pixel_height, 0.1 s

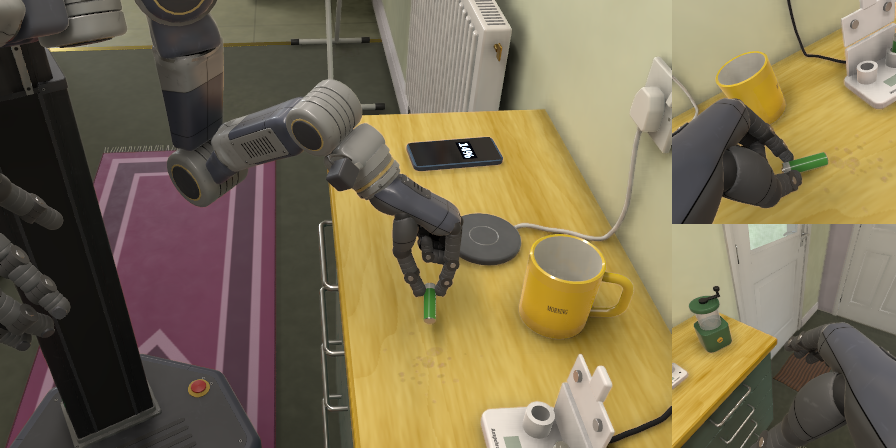R -209 347 375, 59 80 10, 31 -11 -94, 96, tips 15 -12 123, 21 106 124, 4 106 125, -13 107 122, -28 104 102. L 113 602 604, 8 94 -33, -99 11 7, 2, tips 16 -34 125, 16 -58 126, 6 -44 66, -10 -41 58, -21 -41 53. Camera 660, 0 64 77, 100 0 0

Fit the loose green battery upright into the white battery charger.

R046259312500500500500 L430282062503502499498t501493498i501508498m500500500r499499500l500500500
